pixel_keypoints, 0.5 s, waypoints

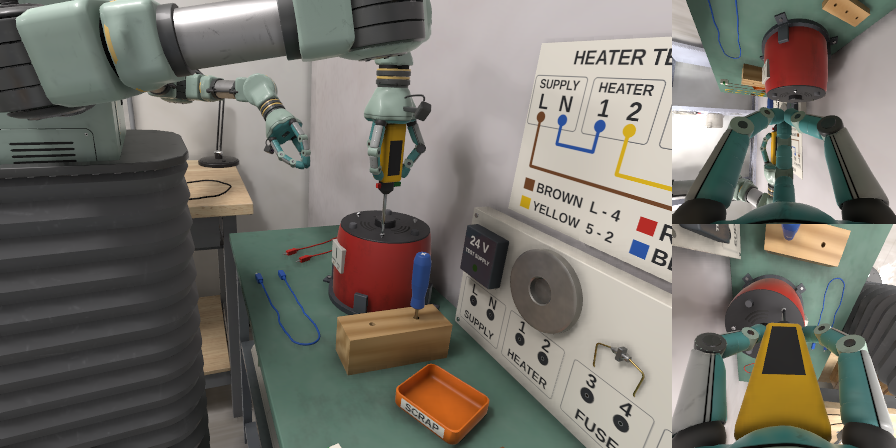R 95 -101 772, -3 94 34, -100 -4 3, 39, tips 0 -30 146, 23 16 146, -21 12 145. L -78 -149 988, 49 82 -29, 40 9 91, 0, tips 0 8 146, 6 -4 147, -7 -3 147. Base. Camera 481, 5 -93 -35

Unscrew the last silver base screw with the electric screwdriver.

R556311494562411494539410494t500530486i466478476m533482477 L446351501474411521461402480t500525501i524485500m477487500 B500500500
